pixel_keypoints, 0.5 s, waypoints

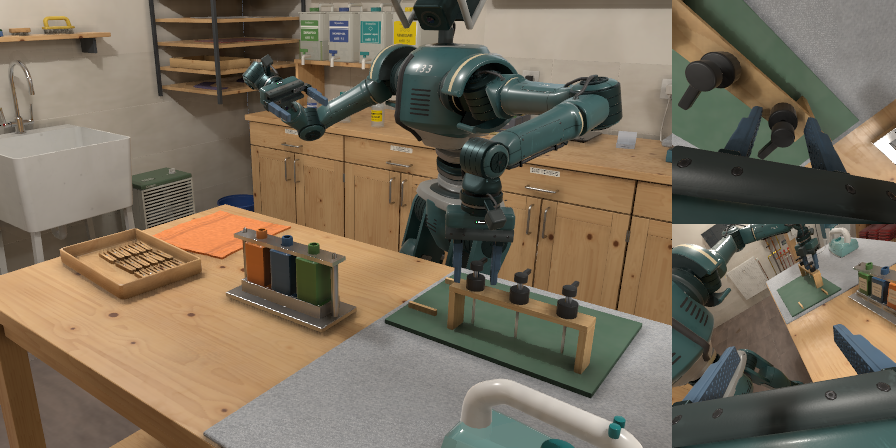R -77 -291 1571, 66 52 -54, -75 42 -51, 110. L 242 90 1080, 1 94 33, -99 -5 16, 50. Base. Camera 565, -1 -94 -33

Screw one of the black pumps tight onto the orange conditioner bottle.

L642479500625575498650577502 B500500500
